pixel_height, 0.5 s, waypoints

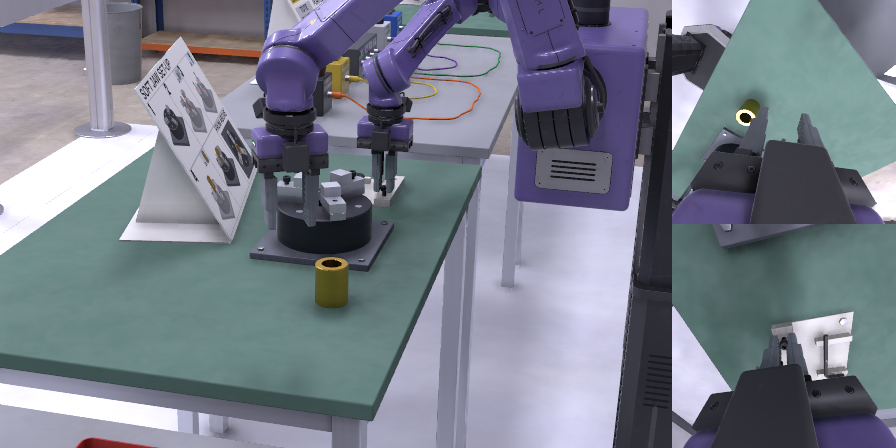R 95 670 1938, 0 100 1, -97 0 26, 12. L -58 535 1410, 0 100 0, -96 0 -26, 44. Base. Camera 708, 0 36 93, 100 -1 0

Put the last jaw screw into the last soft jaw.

R380155099500494499488 L289216173 B500500500
